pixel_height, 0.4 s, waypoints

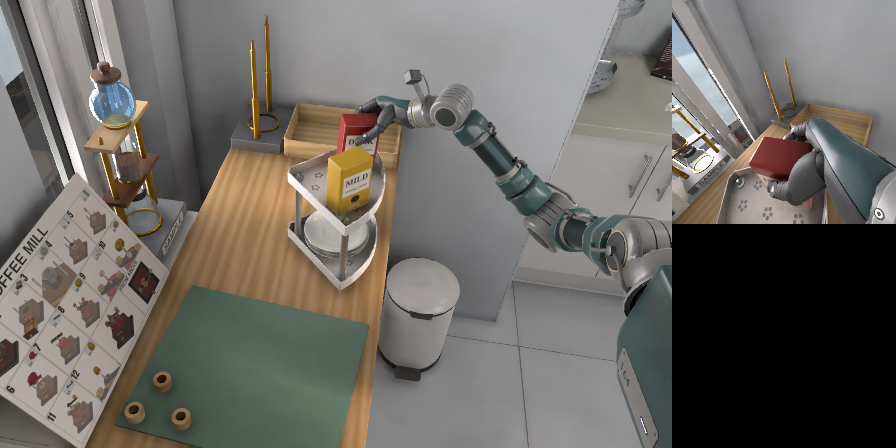R 82 710 1047, -75 64 -15, -20 1 98, 46, tips 15 14 124, 21 75 125, 4 75 125, -13 75 121, -28 74 109. Base. Camera 993, 4 69 73, 100 -5 0

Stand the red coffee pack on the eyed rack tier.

R356132280500500500486t501512499i500494499m501496498r500499500l500499500 B500500500
